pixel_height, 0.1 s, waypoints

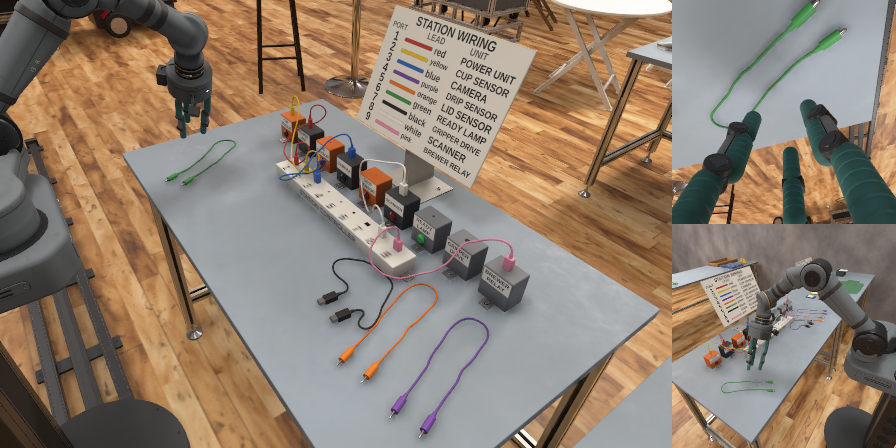R -373 561 1116, -23 90 37, -52 21 -83, 45. Base. Camera 694, 0 62 78, 100 0 0

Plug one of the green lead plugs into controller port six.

R184134118484454486500 B500501500
